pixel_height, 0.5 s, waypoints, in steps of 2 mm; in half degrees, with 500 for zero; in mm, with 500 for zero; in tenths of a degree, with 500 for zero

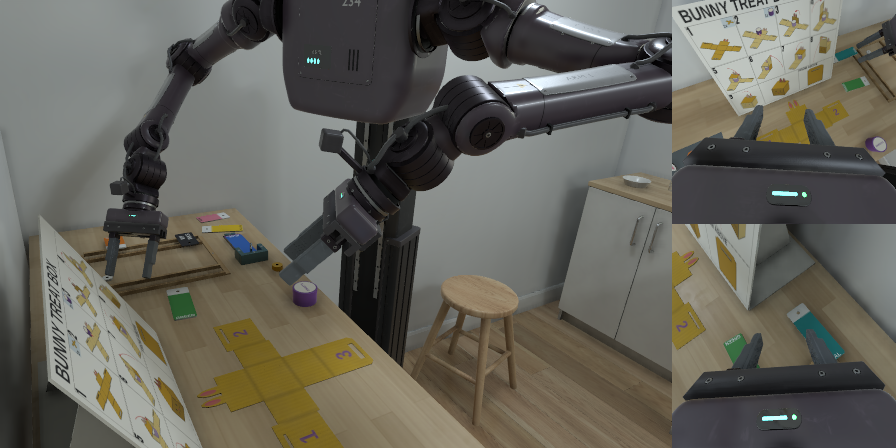R -386 473 866, -3 80 -60, -100 0 4, 63. L -41 288 574, -71 71 -1, -2 0 100, 59. Base. Camera 1379, 2 38 93, 100 -5 0

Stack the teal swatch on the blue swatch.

R097290435500441500500 L292260546 B500500500
